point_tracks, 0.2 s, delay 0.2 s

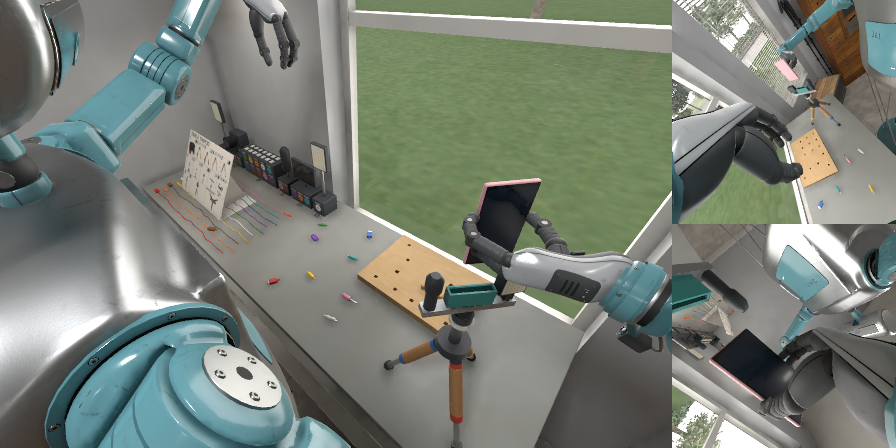R 227 -1 427, -7 -63 77, -100 9 -2, 67, tips 14 4 124, 24 85 126, 6 85 125. L -127 -355 677, 9 76 65, -80 -33 50, 36, tips 15 -21 124, 24 -72 125, 6 -72 125. Base. Camera 863, -6 -76 -65
0: (555.3, 292.5, 0.334)
1: (532.0, 219.3, 0.428)
2: (469.7, 224.8, 0.426)
3: (0.014, 0.004, 0.124)
4: (0.024, 0.085, 0.126)
5: (0.006, 0.085, 0.125)
10: (263.3, -9.5, 0.599)
11: (267.2, 58.2, 0.691)
12: (285.6, 60.1, 0.663)
13: (0.015, -0.021, 0.124)
14: (0.024, -0.072, 0.125)
15: (0.006, -0.072, 0.125)
base: (0.000, 0.000, 0.000)

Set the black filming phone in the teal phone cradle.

0: (534.5, 315.5, 0.364)
1: (513.2, 242.2, 0.457)
2: (464.5, 246.5, 0.456)
3: (0.015, 0.024, 0.123)
4: (0.023, 0.075, 0.125)
5: (0.006, 0.075, 0.124)
10: (263.2, -9.6, 0.599)
11: (267.2, 58.2, 0.690)
12: (285.6, 60.0, 0.662)
14: (0.023, -0.072, 0.126)
